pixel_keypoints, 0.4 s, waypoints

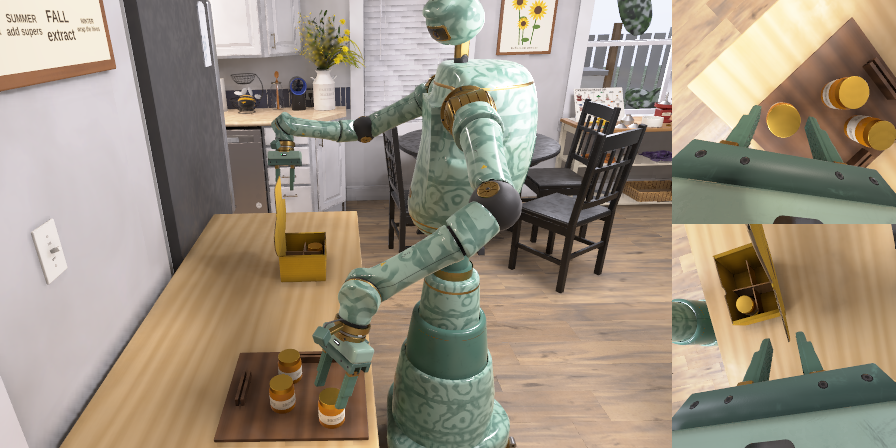R -174 -126 1589, 0 100 2, -100 0 4, 34. L -10 323 902, -28 94 19, -56 -32 76, 62. Base. Camera 1597, -3 -92 -39

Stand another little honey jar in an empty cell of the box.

R448391500 L512672508483735507506774507 B500500500
